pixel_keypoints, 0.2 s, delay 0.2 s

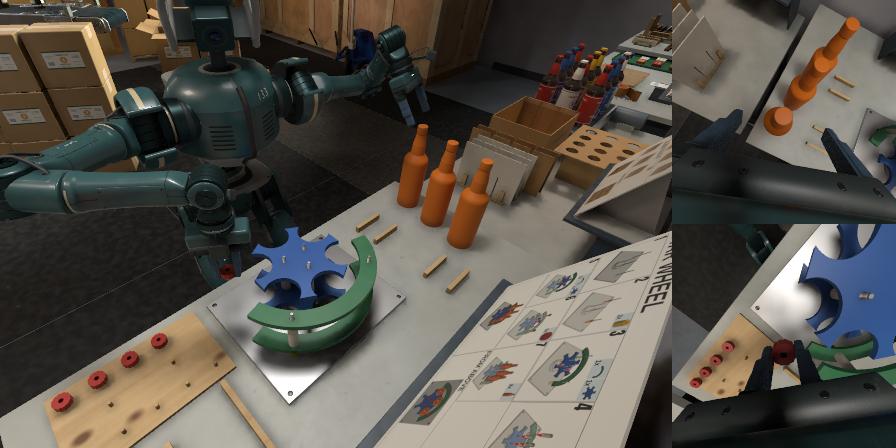R -222 96 727, -4 76 65, 98 -11 19, 29. L 237 -318 1025, 42 83 36, -51 55 -66, 110. Base. Camera 724, 3 -76 -65

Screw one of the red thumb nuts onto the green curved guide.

R433482511434551510443546510 L566274500572347500588324500
